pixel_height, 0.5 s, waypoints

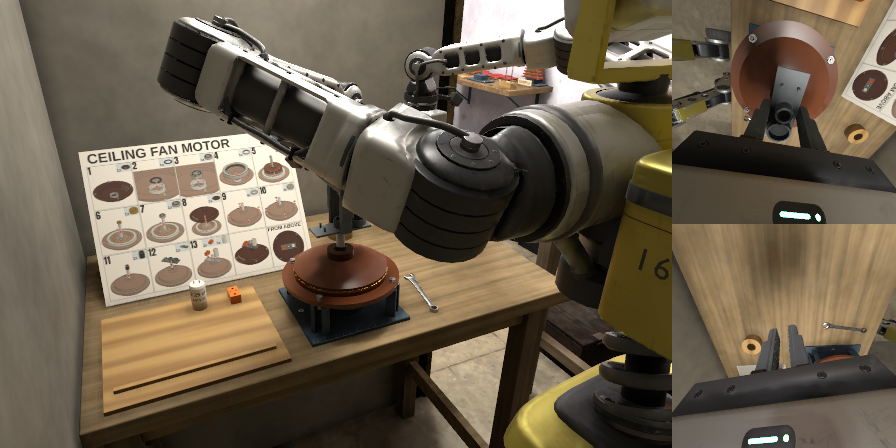R 173 344 1039, 0 100 1, 56 1 -83, 14. L 4 367 792, 1 100 0, -40 0 92, 37. Base. Camera 542, 0 42 91, 100 1 0

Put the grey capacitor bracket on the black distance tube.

R416163199 L339238141500500501490 B500500500
